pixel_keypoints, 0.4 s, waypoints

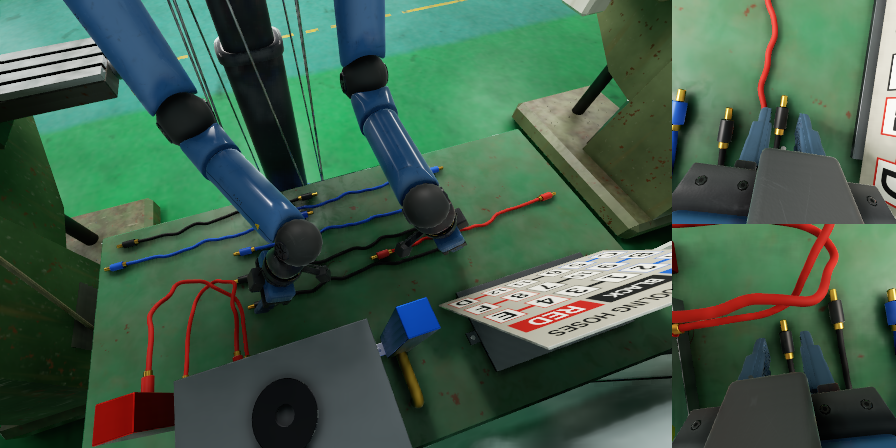R -159 156 631, -45 57 69, -29 -82 49, 36. L 265 35 683, 51 29 81, 29 83 -48, 29. Base. Camera 667, -4 -50 -87

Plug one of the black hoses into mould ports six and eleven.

R445577547430632542425596540 L599511540616544536606518534 B501500500
